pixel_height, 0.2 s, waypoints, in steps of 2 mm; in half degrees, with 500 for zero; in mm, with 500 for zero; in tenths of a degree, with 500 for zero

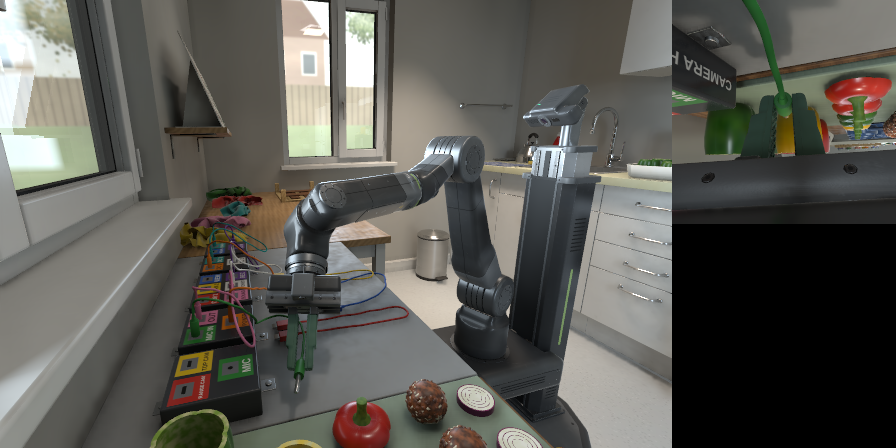R -54 297 396, -2 67 -74, 100 3 1, 13. Base. Camera 1103, 0 25 97, 100 2 0

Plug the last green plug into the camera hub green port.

R292334423503491523488
